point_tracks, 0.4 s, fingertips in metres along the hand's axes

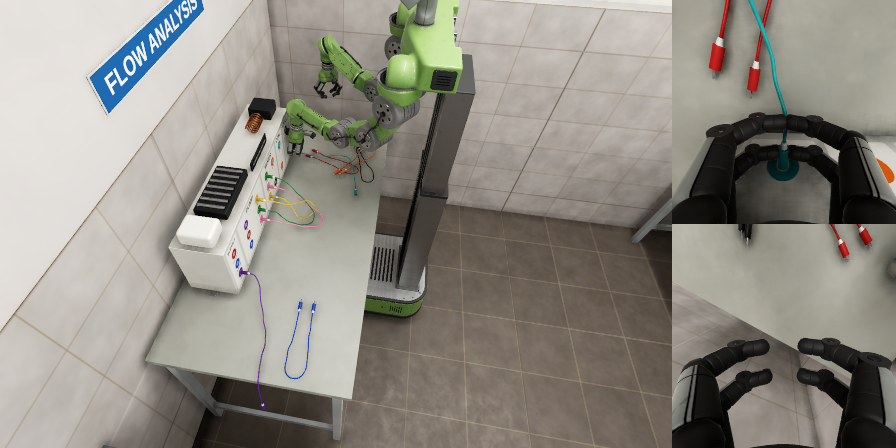R -38 -638 1911, 0 63 78, -92 29 -24, 27, tips 18 -22 130, 18 22 130, -18 21 130, -18 -21 130. L -193 -345 1860, -9 61 78, -17 77 -62, 0, tips 18 6 132, 18 -4 131, -18 -11 130, -18 11 130. Base. Camera 1284, 0 -63 -78
0: (327.2, 72.4, 1.818)
1: (331.8, 93.9, 1.917)
2: (323.1, 95.9, 1.906)
3 thumb: (0.018, -0.022, 0.130)
4 index: (0.018, 0.022, 0.130)
5 middle: (-0.018, 0.021, 0.130)
6 ring: (-0.018, -0.021, 0.130)
10: (295.5, 132.0, 1.766)
11: (294.7, 153.1, 1.854)
12: (295.7, 150.5, 1.866)
13 thumb: (0.018, 0.006, 0.132)
14 index: (0.018, -0.004, 0.131)
15 middle: (-0.018, -0.011, 0.130)
16 ring: (-0.018, 0.011, 0.130)
base: (0.000, 0.000, 0.000)

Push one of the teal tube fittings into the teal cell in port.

0: (327.4, 72.3, 1.817)
1: (332.0, 93.8, 1.916)
2: (323.2, 95.9, 1.905)
3 thumb: (0.018, -0.021, 0.130)
4 index: (0.018, 0.021, 0.130)
5 middle: (-0.018, 0.022, 0.130)
6 ring: (-0.018, -0.021, 0.131)
10: (296.4, 131.3, 1.761)
11: (294.6, 154.1, 1.842)
12: (296.7, 148.0, 1.869)
13 thumb: (0.019, 0.022, 0.130)
14 index: (0.018, -0.022, 0.130)
15 middle: (-0.018, -0.022, 0.131)
16 ring: (-0.018, 0.022, 0.131)
